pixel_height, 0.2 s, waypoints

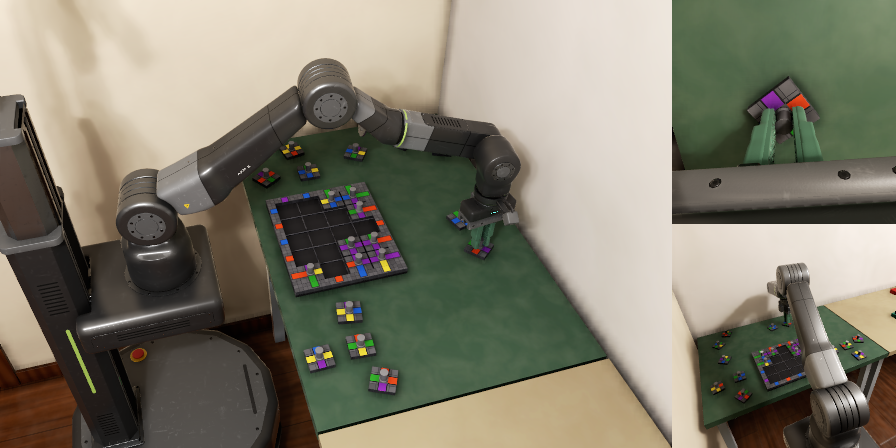R 320 1052 1057, 0 100 0, -92 -1 -39, 15. Base. Camera 1079, 0 69 73, 100 0 0

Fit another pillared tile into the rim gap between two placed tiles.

R479240027500500500495 B500500500
